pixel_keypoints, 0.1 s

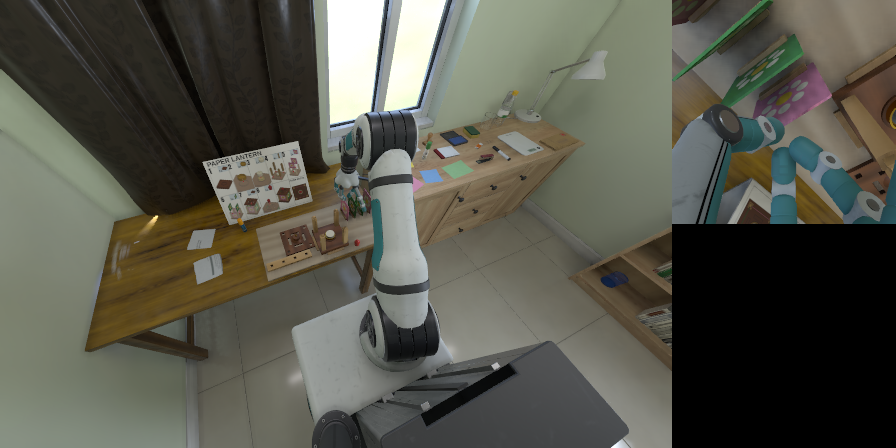R 44 -125 1005, -3 61 79, -93 28 -25, 9, tips 0 -14 145, 110 -36 131, 7 9 145, -7 10 145, -110 -36 132. Base. Head -22 53. Camera 1621, 0 -60 -80

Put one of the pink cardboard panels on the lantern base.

R511427501511457500507458503t500505498i497501503m497496498r503496498l501500500 B500500500
